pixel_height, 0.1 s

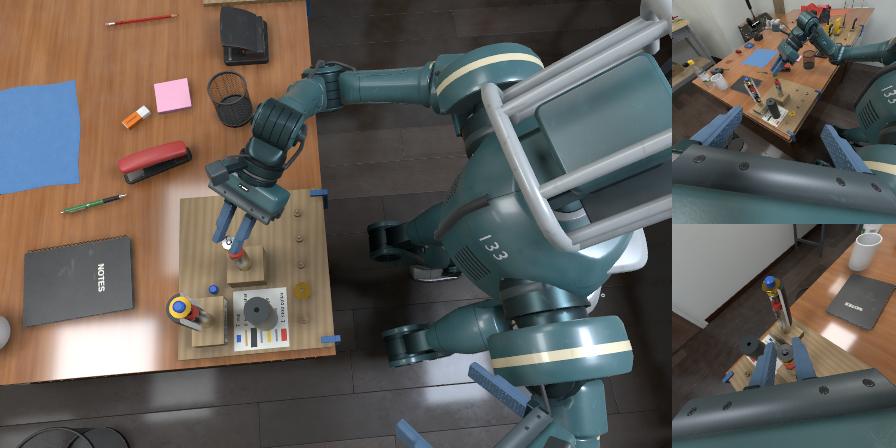R -165 744 215, -43 64 -64, -83 0 56, 23. L 128 575 -23, -61 51 60, 79 36 50, 110. Base. Camera 952, 1 95 31, 100 -1 0

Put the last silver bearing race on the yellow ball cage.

R228240202500500500495 B500500500
